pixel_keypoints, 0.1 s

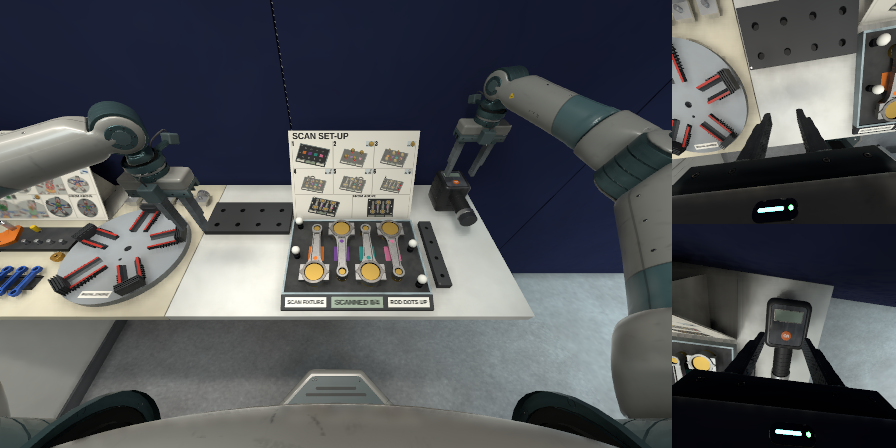R 413 -175 745, 0 65 76, 100 1 0, 70. L -372 2 582, 0 64 77, 100 0 0, 46. Base. Head 0 50. Camera 602, 0 -64 -77

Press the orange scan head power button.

R640372506610421506637422505 L330448500370500500345500500 B500500500 E499500
